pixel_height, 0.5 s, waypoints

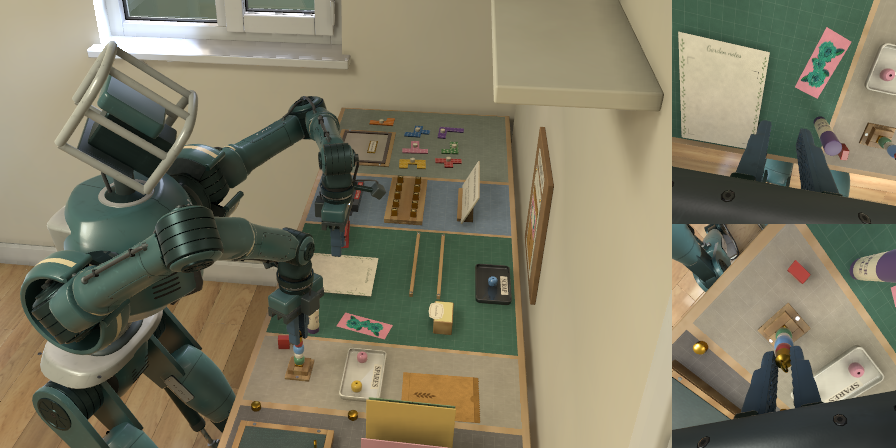R -89 1008 1168, 0 100 0, 61 0 79, 15. L -10 937 1370, 0 100 0, -18 0 -98, 27. Base. Camera 1104, -1 54 84, 100 2 0

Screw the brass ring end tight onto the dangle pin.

R297334096500524500493 L337245166 B500500500
